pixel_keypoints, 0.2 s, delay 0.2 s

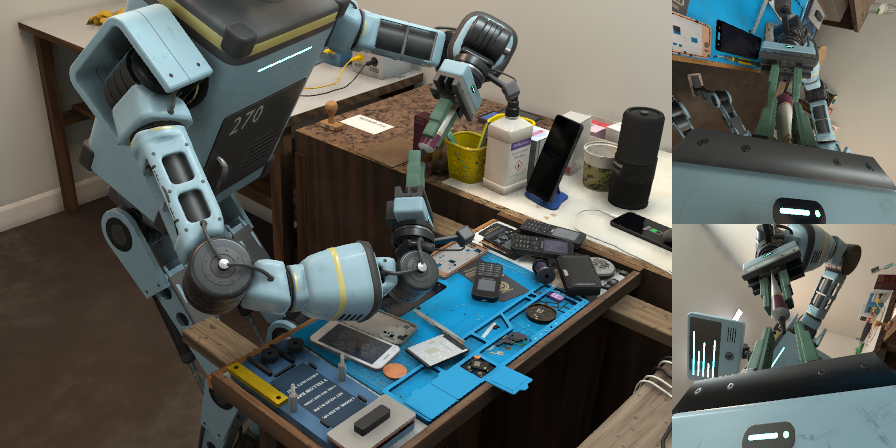R 137 -103 1361, 8 -90 43, 26 43 86, 29. L 167 -152 1374, -48 84 -24, -37 -44 -82, 21. Base. Camera 1535, 0 -88 -47

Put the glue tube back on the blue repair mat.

R575492487572394504583421498 L626284500592359501599375498
